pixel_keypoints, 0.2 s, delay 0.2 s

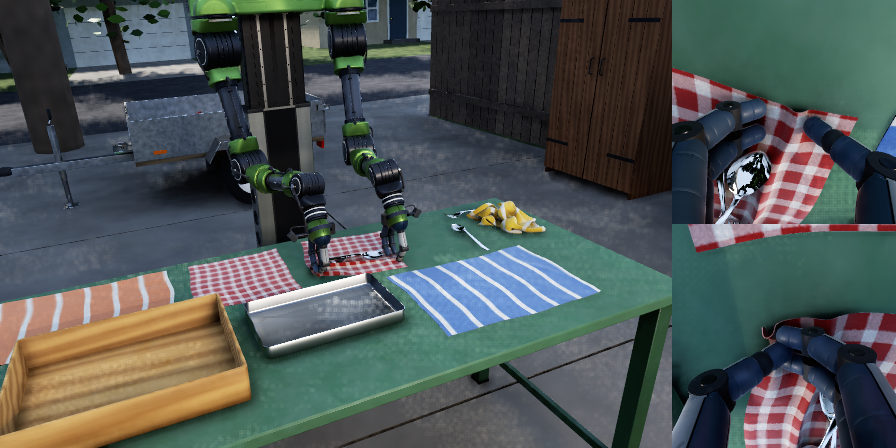R -42 126 1407, 4 91 41, -38 -36 85, 0, tips 0 -2 141, 12 3 144, -12 3 144. L 171 86 1471, 4 91 42, 38 38 -84, 30, tips 0 25 144, 12 -23 146, -12 -22 146. Base. Camera 673, -5 -92 -39

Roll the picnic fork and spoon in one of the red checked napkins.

R482508500t500511494i500491496m500491496 L558486502561547505553538500t500494499i500506499m500505500 B500500500
